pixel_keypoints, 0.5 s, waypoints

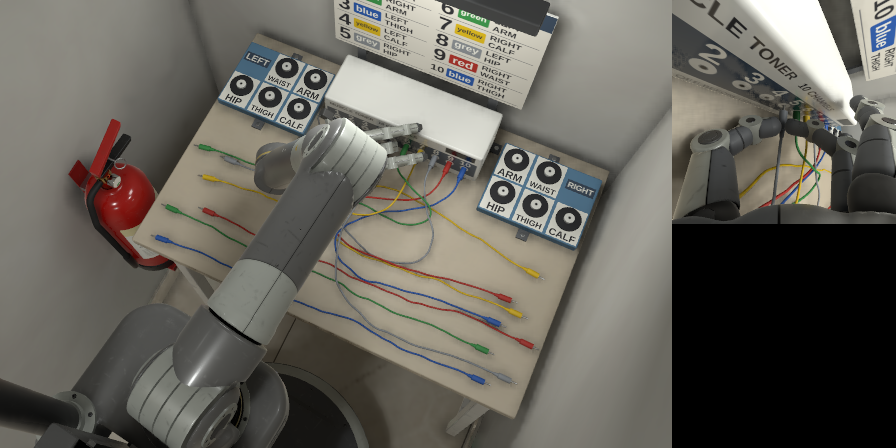R 108 -162 1584, 80 -20 57, 57 -3 -82, 4, tips 0 -16 159, 30 94 176, 0 11 161, -30 95 176. Base. Camera 1470, -3 -36 -93

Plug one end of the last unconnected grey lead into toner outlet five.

R506395501548384500553382503t500515491m500478485r500500500 B500500500
